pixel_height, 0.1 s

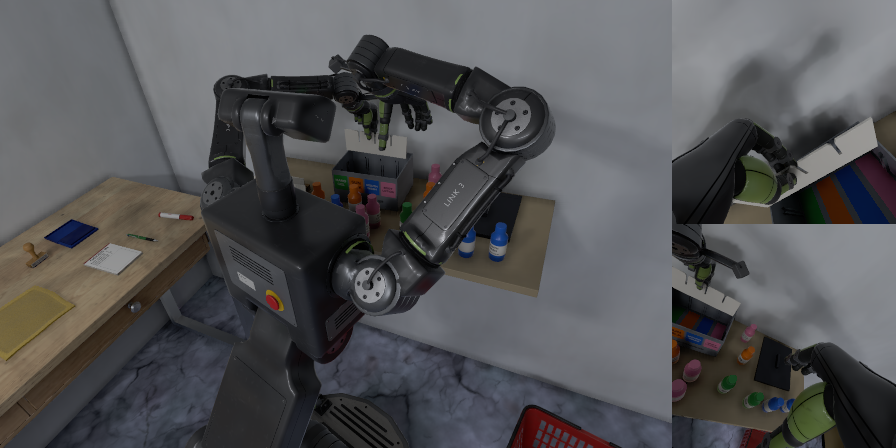R 94 434 880, 0 100 0, 67 0 75, 96, tips 15 -12 123, 21 106 124, 4 106 125, -13 107 122, -28 104 102. L 45 600 1236, 3 100 5, -41 6 -91, 0, tips 15 -40 124, 24 -54 126, 6 -54 125, -10 -41 59, -22 -41 54. Base. Camera 797, -6 60 80, 99 10 0

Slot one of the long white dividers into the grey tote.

R397134363500500500500 L369137185499499498501t500494498i500503499m500503499r500500500l500500500 B500500500
